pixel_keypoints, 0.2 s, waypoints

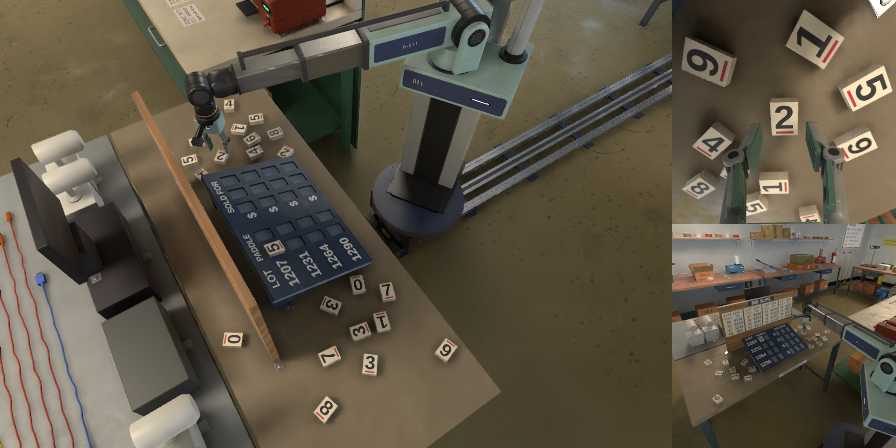R -367 -241 1380, 1 53 85, -99 -14 9, 46. Base. Camera 1100, 0 -53 -85

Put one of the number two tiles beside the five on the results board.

R374346508394390508373386507 B500500500
